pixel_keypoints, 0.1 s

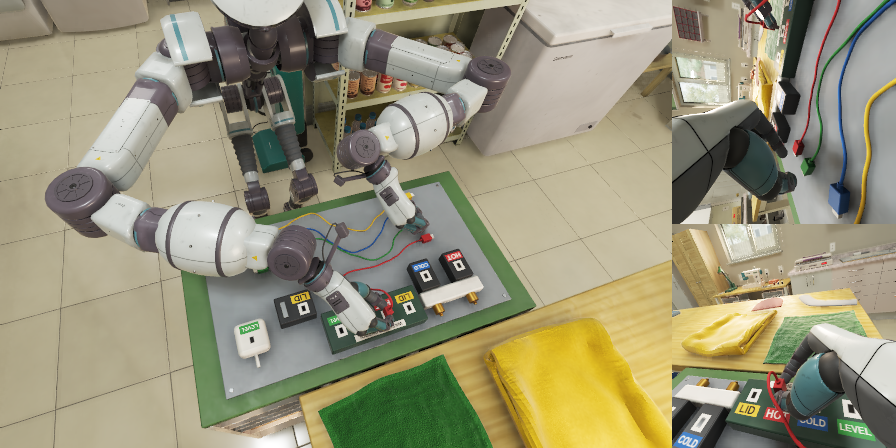R 104 191 785, 61 25 75, 30 80 -52, 4, tips 22 42 153, 23 77 155, 9 55 79. L 215 -17 941, 66 21 72, -28 -82 50, 14, tips 22 -34 153, 23 -82 154, 9 -55 93. Base. Camera 840, 5 -53 -85

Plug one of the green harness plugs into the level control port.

R514622499545623497547634502t501505499i500495499m500500501 L556473502578482502583498502t500500500i500500500m500500500 B500500500
